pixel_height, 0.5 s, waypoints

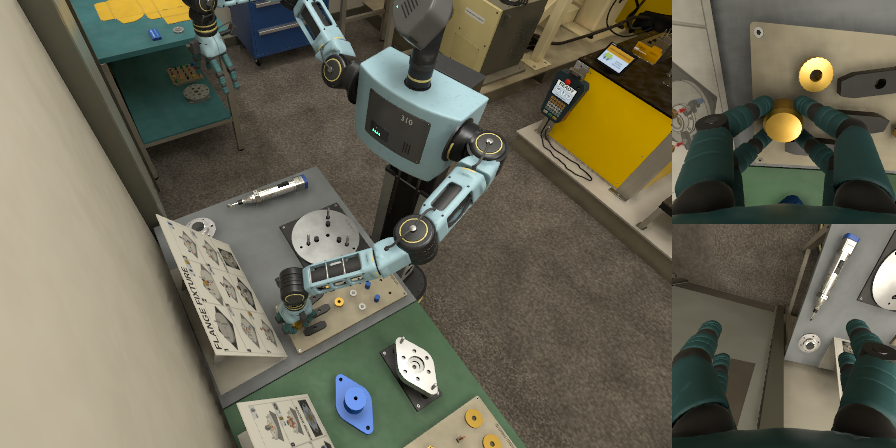R -310 683 1009, 0 100 0, 72 0 -69, 112, tips 19 -66 131, 19 66 131, -19 66 131, -19 -66 131. L -59 1061 428, 0 100 0, 82 0 57, 18, tips 19 17 132, 19 -18 132, -19 -18 132, -19 17 132. Base. Camera 1079, 4 81 59, 100 -5 0

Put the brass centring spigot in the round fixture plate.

R216076396500500500500 L295314058500493500482t500491496i500515493m500515493r500486493 B500500500
